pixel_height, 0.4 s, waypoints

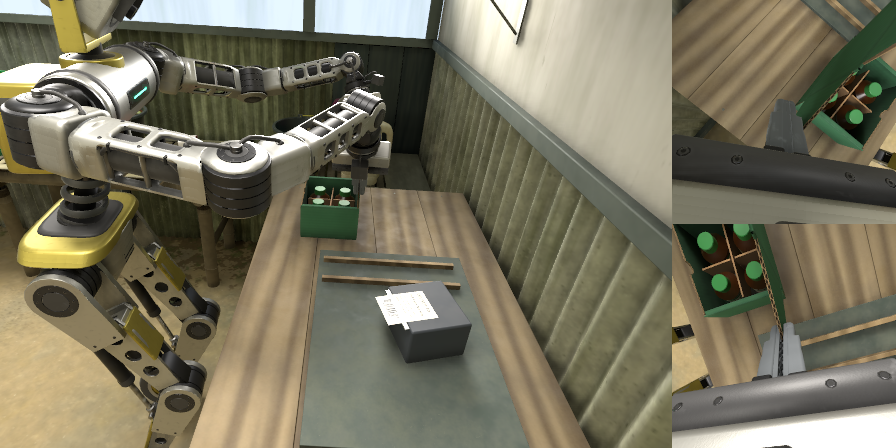R 72 403 817, 5 91 40, 99 -1 -12, 2. L 109 396 1099, 26 81 -53, -90 0 -44, 0. Base. Camera 581, 3 52 85, 100 -5 0

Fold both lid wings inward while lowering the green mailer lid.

R343183178500552499498 L358138186500500500500 B500500500
